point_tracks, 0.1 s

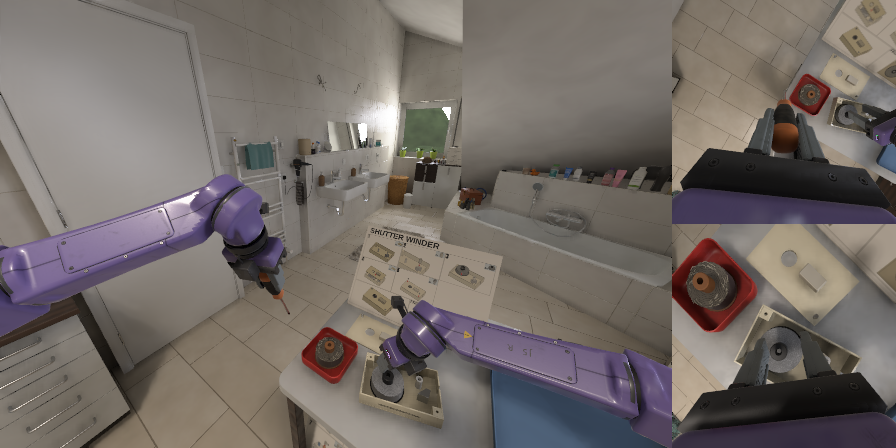R 136 334 546, -15 71 69, 93 -14 34, 45. L -138 122 477, 9 71 70, 97 9 -21, 29. Base. Camera 591, 0 -93 -38
0: (409.1, 343.1, 0.464)
1: (379.1, 364.7, 0.535)
2: (401.7, 355.5, 0.558)
10: (250.2, 244.3, 0.392)
11: (280.7, 282.1, 0.471)
12: (259.7, 278.9, 0.482)
base: (0.000, 0.000, 0.000)

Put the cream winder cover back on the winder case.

0: (412.8, 317.2, 0.526)
1: (383.3, 344.8, 0.582)
2: (398.2, 331.4, 0.621)
10: (250.6, 244.1, 0.394)
11: (274.7, 280.9, 0.475)
12: (266.1, 279.6, 0.480)
